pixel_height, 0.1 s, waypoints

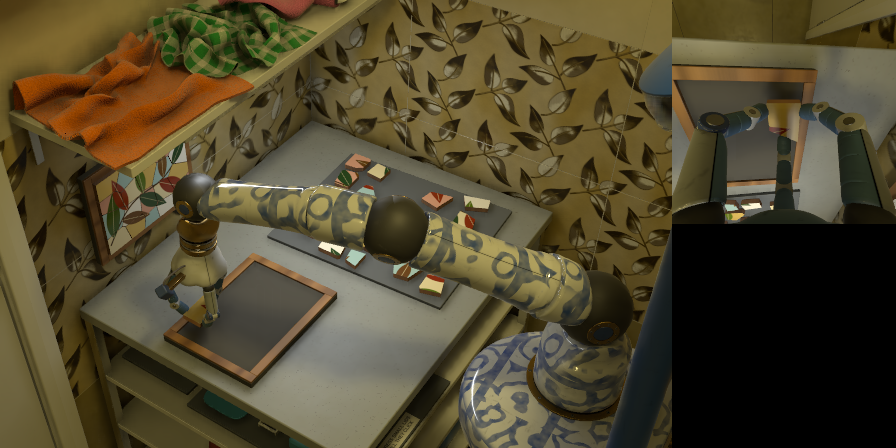R -242 1146 1125, -8 100 2, -47 -6 88, 40, tips 0 -28 146, 24 14 146, -25 14 146. Base. Camera 1206, -1 65 76, 100 1 0

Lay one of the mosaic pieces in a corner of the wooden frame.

R196312057499502501485t500505498i493496497m506497498 B500500500
